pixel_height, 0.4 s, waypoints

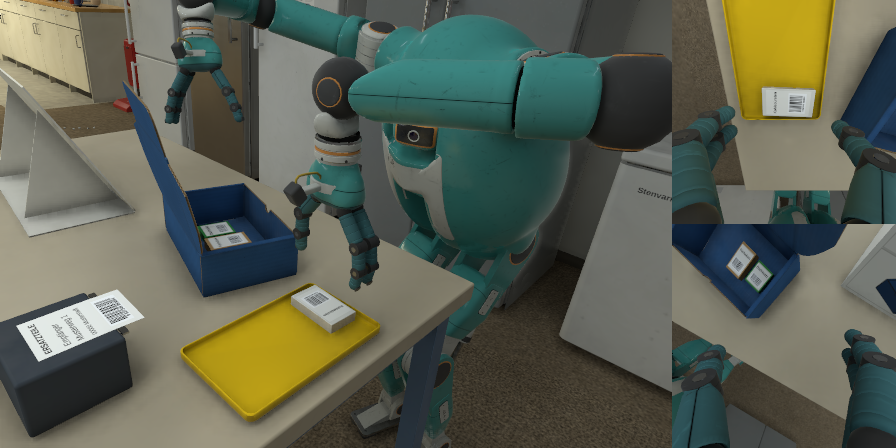R -251 251 958, 9 96 -26, -96 15 22, 126, tips 0 -76 146, 12 74 147, -12 74 147. L 15 341 575, 0 100 -1, -69 1 72, 107, tips 0 63 146, 12 -61 146, -12 -61 146. Base. Camera 443, 3 45 89, 100 -7 0

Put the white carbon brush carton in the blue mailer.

R204114193t500500500i500500500m500500499 L326281061500500500490t500495500i500504500m500504500 B500500500
